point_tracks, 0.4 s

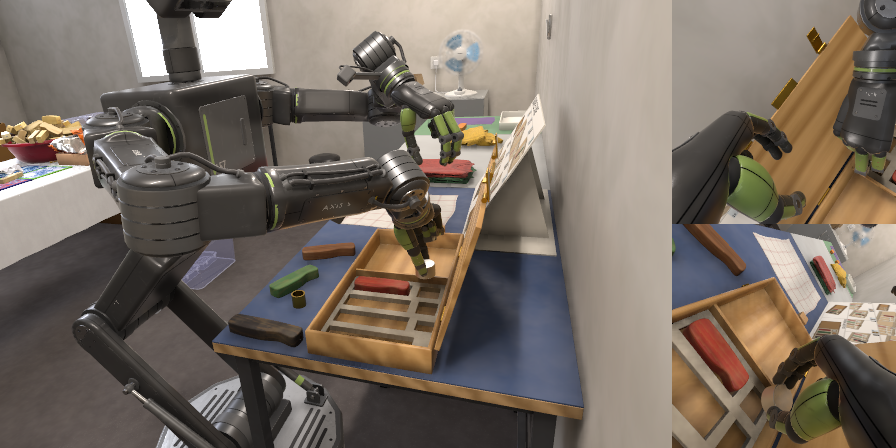R 145 66 789, 34 85 40, 9 -45 89, 25, tips 14 27 124, 23 64 125, 6 69 125, -10 43 56, -22 42 51. L 171 -118 819, 21 94 27, -66 -7 75, 45, tips 15 -17 124, 24 -77 125, 6 -77 125, -10 -40 66, -21 -39 60. Base. Camera 446, -9 -92 -37
0: (399.8, 200.2, 0.741)
1: (420.6, 268.2, 0.769)
2: (418.7, 254.6, 0.808)
3: (0.014, 0.027, 0.124)
4: (0.023, 0.064, 0.125)
5: (0.006, 0.069, 0.125)
6: (-0.010, 0.043, 0.056)
7: (-0.022, 0.042, 0.051)
10: (420.0, 87.9, 0.786)
11: (416.3, 157.3, 0.843)
12: (446.2, 155.8, 0.795)
13: (0.015, -0.017, 0.124)
14: (0.024, -0.077, 0.125)
15: (0.006, -0.077, 0.125)
16: (-0.010, -0.040, 0.066)
17: (-0.021, -0.039, 0.060)
base: (0.000, 0.000, 0.000)

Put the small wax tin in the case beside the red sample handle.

0: (406.7, 213.0, 0.753)
1: (427.0, 277.3, 0.786)
2: (426.0, 267.9, 0.812)
3: (0.015, 0.039, 0.121)
4: (0.022, 0.060, 0.124)
5: (0.006, 0.062, 0.123)
7: (-0.021, 0.041, 0.051)
10: (417.1, 115.2, 0.890)
11: (411.7, 173.5, 0.955)
12: (433.6, 177.3, 0.901)
13: (0.015, -0.016, 0.124)
14: (0.023, -0.077, 0.125)
